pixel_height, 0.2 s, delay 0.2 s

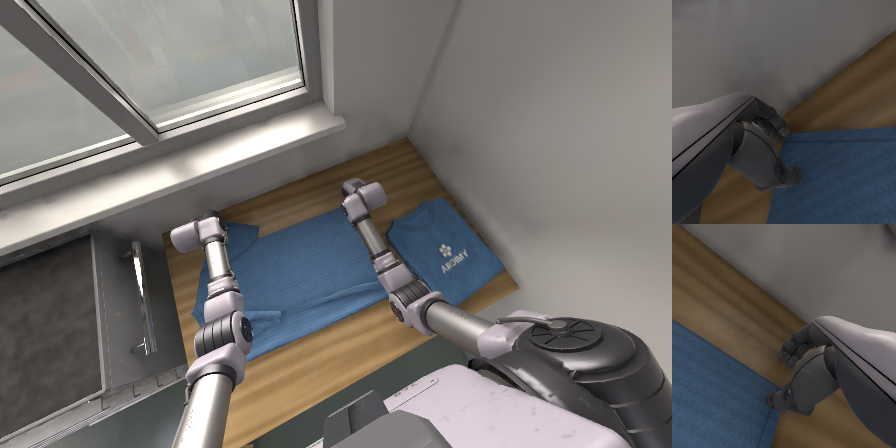R 53 799 417, 0 100 1, -40 -1 92, 44, tips 15 17 124, 23 76 126, 5 76 125, -13 77 121, -34 77 109. L -441 797 298, 0 100 0, 40 0 -92, 44, tips 15 -17 125, 23 -76 125, 5 -76 125, -13 -77 122, -34 -77 110. Base. Camera 831, 0 93 36, 100 0 0

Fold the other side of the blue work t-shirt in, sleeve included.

R349199031500500500501t500500500i500501499m500500500r500500500l500500500 L220227032500500500501t500500500i500500500m500500500r500500500l500501500 B501500500
